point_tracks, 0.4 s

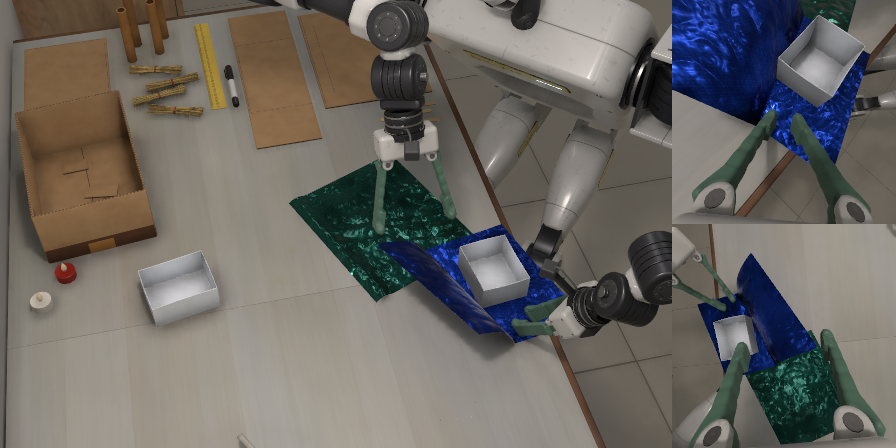R 134 -11 1667, 13 90 42, -97 21 -14, 111. L 337 169 1714, -43 22 88, 68 -56 47, 22. Camera 1422, -3 -66 -75
0: (406.2, 150.9, 1.617)
1: (449.7, 208.4, 1.677)
2: (376.3, 224.3, 1.658)
10: (571.0, 310.2, 1.608)
11: (534.2, 312.4, 1.724)
12: (519.9, 326.9, 1.704)

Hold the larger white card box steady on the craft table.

0: (406.0, 151.6, 1.617)
1: (449.6, 209.1, 1.676)
2: (376.2, 225.0, 1.657)
10: (554.3, 315.6, 1.606)
11: (519.0, 317.2, 1.721)
12: (504.3, 331.8, 1.701)
